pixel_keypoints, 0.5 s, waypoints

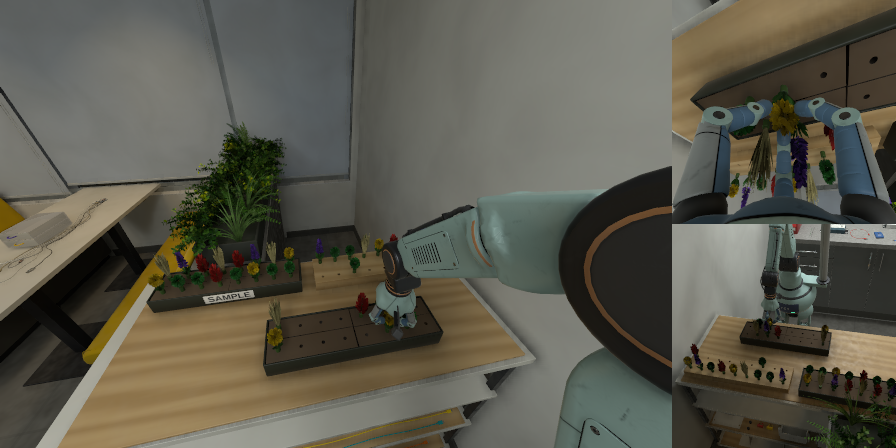R 145 250 604, 4 74 67, -77 -41 49, 29, tips 0 -23 145, 19 11 145, -20 11 145. Base. Camera 660, 0 -84 -54

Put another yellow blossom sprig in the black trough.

R559602503563647500542627507t500495500i503502500m496503500 B499501500
